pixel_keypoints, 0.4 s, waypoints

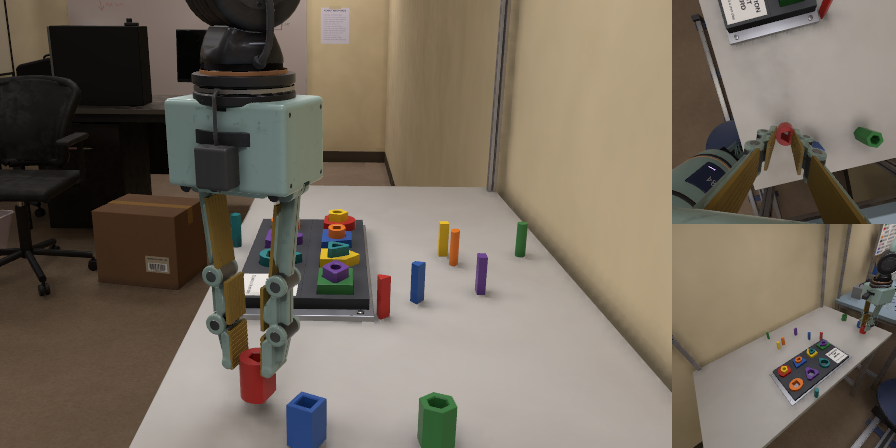R -81 118 663, 0 96 29, 92 11 -37, 29. Base. Camera 378, 1 -96 -29

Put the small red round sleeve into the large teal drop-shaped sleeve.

R421451600414603602434620589
